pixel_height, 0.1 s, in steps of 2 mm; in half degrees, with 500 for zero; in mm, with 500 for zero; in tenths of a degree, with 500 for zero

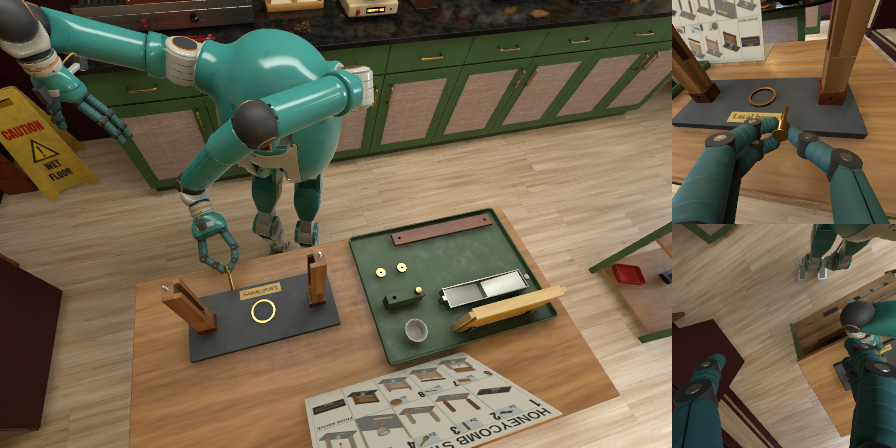R -512 534 557, 0 100 0, 98 0 -19, 126, tips 0 -75 146, 12 74 147, -12 74 147. L -248 807 359, 40 50 -77, -91 16 -37, 7, tips 0 12 145, 12 -14 147, -12 -11 147. Base. Camera 1742, 5 85 53, 100 -6 0

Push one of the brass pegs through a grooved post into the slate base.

R091130604500500500500i500500500m500500500 L211278457490504485493t500489495i500510496m500508497 B500500500
